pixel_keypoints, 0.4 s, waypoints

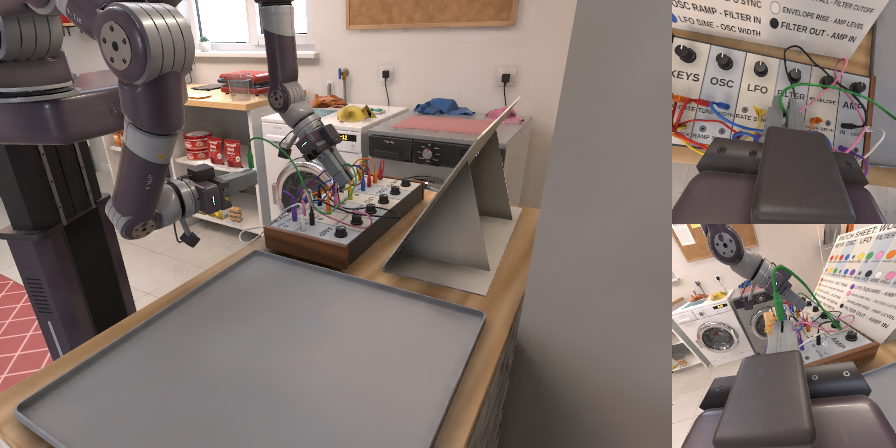R -166 -88 835, 69 -33 64, 72 28 -63, 2. L 20 -102 971, 58 81 1, -51 38 -77, 9. Base. Camera 1286, -3 -91 -42

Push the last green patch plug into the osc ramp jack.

R356456499410429497415431502 L477380511506447514510443506 B500500500
